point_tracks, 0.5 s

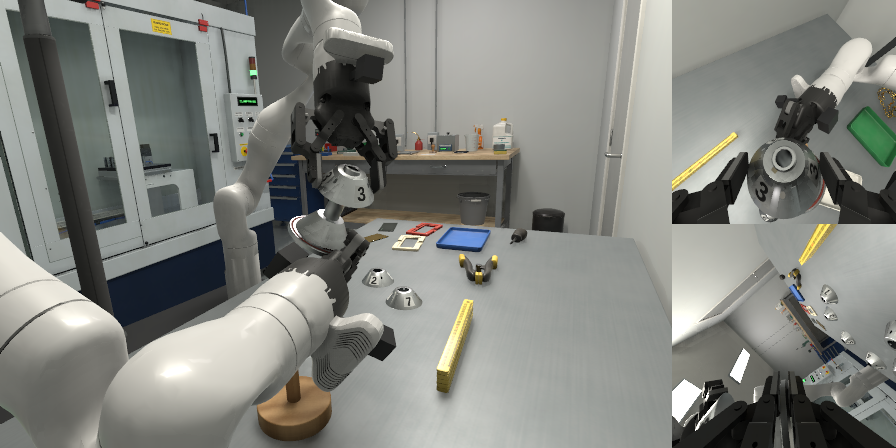R 17 44 501, 36 -24 90, -53 74 41, 9. L 15 -59 493, 6 95 -32, -93 -6 -36, 74. Camera 365, -5 -97 -25
0: (308.0, 296.6, 0.393)
1: (354.4, 249.7, 0.495)
2: (342.0, 265.7, 0.507)
10: (340.9, 94.7, 0.531)
11: (310.7, 171.8, 0.476)
12: (380.4, 180.0, 0.510)

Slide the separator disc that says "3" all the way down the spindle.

0: (307.8, 295.2, 0.393)
1: (352.5, 250.8, 0.497)
2: (343.7, 262.1, 0.505)
10: (328.0, 98.2, 0.535)
11: (315.3, 169.2, 0.464)
12: (371.6, 180.4, 0.517)
